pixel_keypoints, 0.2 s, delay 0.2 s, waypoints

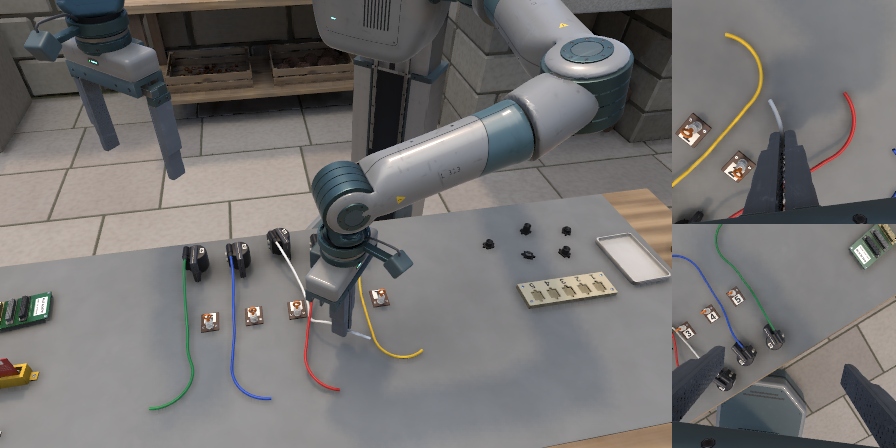R -289 -103 710, -1 74 68, -86 -36 38, 128. L 9 159 755, -1 74 67, -47 59 -65, 3. Camera 1498, 1 -74 -68

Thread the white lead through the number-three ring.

R281281500342418500272373500 L492532488488618493496608486
